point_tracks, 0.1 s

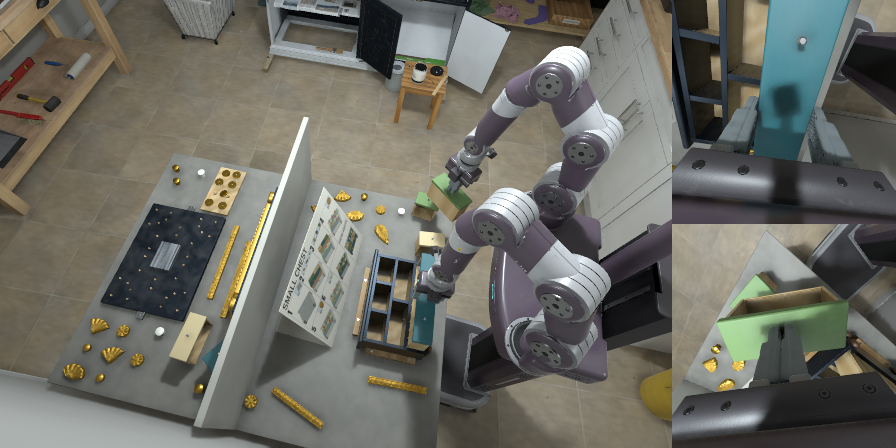R 380 -117 1217, -4 49 87, 58 72 -38, 5. L 271 214 1119, -3 49 87, 98 20 -8, 56. Base. Camera 1255, 3 -49 -87
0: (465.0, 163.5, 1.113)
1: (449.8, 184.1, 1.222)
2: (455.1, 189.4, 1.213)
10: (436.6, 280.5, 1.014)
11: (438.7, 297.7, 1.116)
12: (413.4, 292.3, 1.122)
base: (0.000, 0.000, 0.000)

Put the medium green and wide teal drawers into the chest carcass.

0: (465.2, 163.6, 1.112)
1: (450.4, 184.6, 1.221)
2: (454.7, 188.9, 1.213)
10: (436.5, 281.2, 1.017)
11: (436.0, 297.6, 1.119)
12: (415.9, 293.4, 1.124)
